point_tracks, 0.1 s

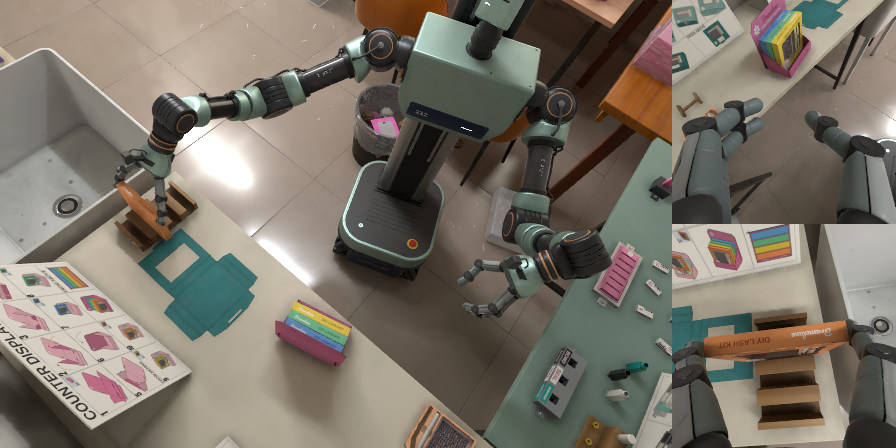R -474 -60 1009, -52 77 38, -73 -63 28, 126, tips 0 -89 137, 12 67 148, -12 102 130. L 279 149 890, -82 40 41, -9 -79 61, 43, tips 0 31 145, 12 -30 146, -12 -30 147. Base. Camera 1039, 12 -45 -89
0: (155.1, 156.5, 0.963)
1: (155.9, 216.9, 0.989)
2: (119.7, 179.5, 1.029)
3: (0.000, -0.089, 0.137)
4: (0.012, 0.067, 0.148)
5: (-0.012, 0.102, 0.130)
10: (523.8, 273.1, 0.841)
11: (462.9, 280.2, 0.909)
12: (471.2, 306.9, 0.870)
13: (0.000, 0.031, 0.145)
14: (0.012, -0.030, 0.146)
15: (-0.012, -0.030, 0.147)
base: (0.000, 0.000, 0.000)

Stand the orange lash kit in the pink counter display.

0: (155.1, 156.5, 0.963)
1: (155.9, 216.9, 0.988)
2: (119.7, 179.5, 1.029)
4: (0.012, 0.064, 0.148)
10: (523.7, 273.1, 0.841)
11: (462.8, 280.1, 0.909)
12: (471.2, 306.9, 0.870)
14: (0.012, -0.029, 0.146)
15: (-0.012, -0.029, 0.146)
